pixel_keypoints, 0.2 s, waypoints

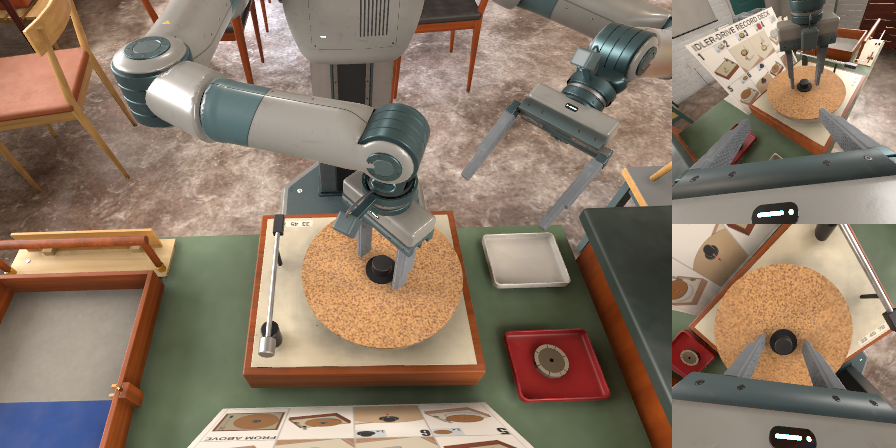R 73 64 693, 3 59 80, -66 -59 46, 70. L 263 -44 668, -59 80 15, -67 -58 46, 128. Base. Camera 1514, -4 -60 -80

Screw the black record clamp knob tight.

R548466455567568456525516462 L719361500 B500500500
